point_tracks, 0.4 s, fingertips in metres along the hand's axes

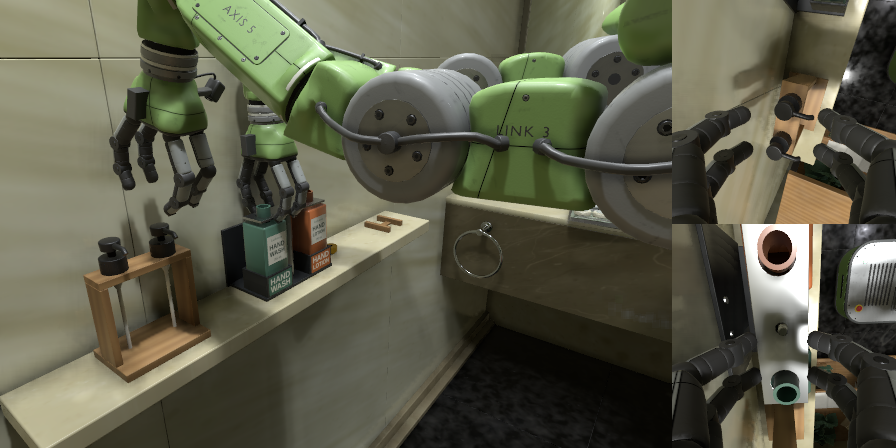R -107 -25 768, 3 93 35, 78 20 -59, 42, tips 18 -30 146, 18 28 146, -18 29 145, -18 -29 145. L -226 -46 574, -25 83 50, 84 44 -32, 59, tips 18 37 146, 18 -38 147, -18 -37 147, -18 37 146. Base. Camera 386, -1 -94 -35
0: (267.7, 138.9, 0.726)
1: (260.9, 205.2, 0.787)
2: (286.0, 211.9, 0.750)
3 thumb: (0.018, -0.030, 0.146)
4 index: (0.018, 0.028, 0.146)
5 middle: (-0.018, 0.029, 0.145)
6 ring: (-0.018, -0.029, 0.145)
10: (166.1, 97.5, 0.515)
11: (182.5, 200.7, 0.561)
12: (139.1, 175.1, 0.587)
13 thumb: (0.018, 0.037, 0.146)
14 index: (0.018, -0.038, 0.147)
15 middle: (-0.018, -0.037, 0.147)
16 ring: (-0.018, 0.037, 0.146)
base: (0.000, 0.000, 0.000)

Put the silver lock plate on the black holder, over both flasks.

0: (267.5, 139.0, 0.725)
1: (259.8, 204.9, 0.788)
2: (287.1, 212.2, 0.748)
3 thumb: (0.018, -0.032, 0.146)
4 index: (0.018, 0.031, 0.146)
5 middle: (-0.018, 0.031, 0.145)
6 ring: (-0.018, -0.033, 0.146)
10: (166.1, 97.5, 0.515)
11: (182.4, 200.7, 0.561)
12: (139.1, 175.2, 0.587)
15 middle: (-0.018, -0.038, 0.147)
